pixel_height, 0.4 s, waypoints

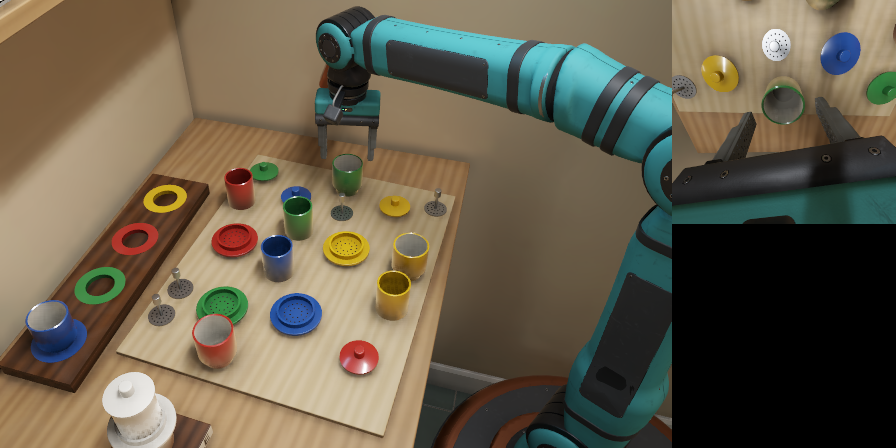R 19 667 898, 0 100 0, -100 0 8, 76. Camera 768, 0 69 73, 100 0 0

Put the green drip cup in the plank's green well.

R346167064501500500500
